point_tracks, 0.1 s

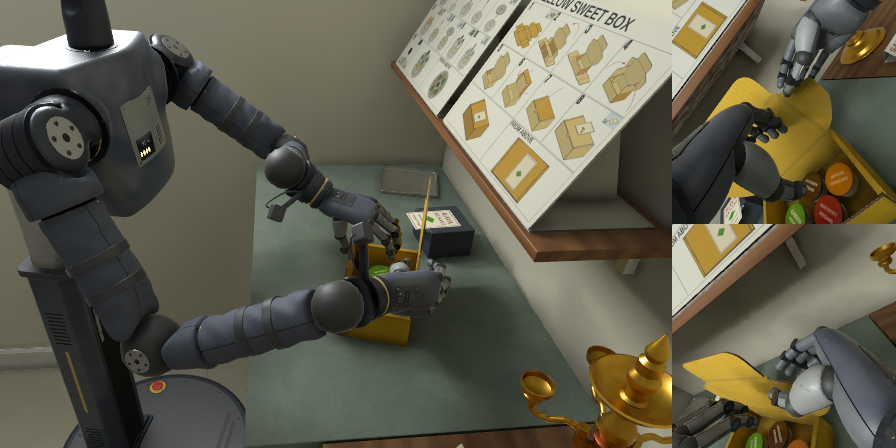R 141 70 866, 18 -22 96, 98 15 -15, 24, tips 15 27 125, 21 66 125, 4 66 125, -12 67 121, -28 69 109. L 64 53 950, 35 78 52, -88 8 47, 68, tips 15 -5 125, 21 -88 126, 4 -89 125, -13 -90 121, -27 -91 108. Base. Camera 717, 4 -85 -53
0: (416.2, 289.1, 0.751)
1: (405.2, 262.4, 0.869)
2: (431.0, 266.6, 0.863)
3: (0.015, 0.027, 0.125)
4: (0.021, 0.066, 0.125)
5: (0.004, 0.066, 0.125)
6: (-0.012, 0.067, 0.121)
7: (-0.028, 0.069, 0.109)
10: (347.6, 199.9, 0.888)
11: (348.4, 252.9, 0.971)
12: (391.5, 250.4, 0.929)
13: (0.015, -0.005, 0.125)
14: (0.021, -0.088, 0.126)
15: (0.004, -0.089, 0.125)
16: (-0.013, -0.090, 0.121)
17: (-0.027, -0.091, 0.108)
base: (0.000, 0.000, 0.000)

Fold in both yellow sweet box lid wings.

0: (416.4, 282.8, 0.779)
1: (405.8, 257.7, 0.897)
2: (431.1, 261.8, 0.890)
4: (0.021, 0.067, 0.126)
7: (-0.028, 0.070, 0.109)
10: (348.8, 173.1, 0.865)
11: (352.7, 232.4, 0.942)
12: (397.4, 225.1, 0.899)
13: (0.015, -0.004, 0.125)
